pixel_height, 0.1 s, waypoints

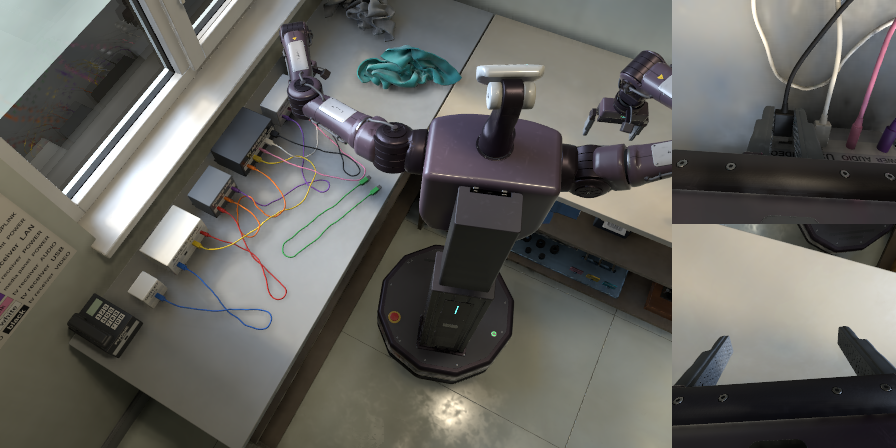R 643 1329 873, 0 100 0, -98 0 19, 110. L -228 1516 1211, -2 100 2, -50 1 -87, 19. Base. Camera 1561, -8 90 42, 100 8 0

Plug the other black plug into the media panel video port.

R607132233500500500500 L304095045499499500481 B500500500
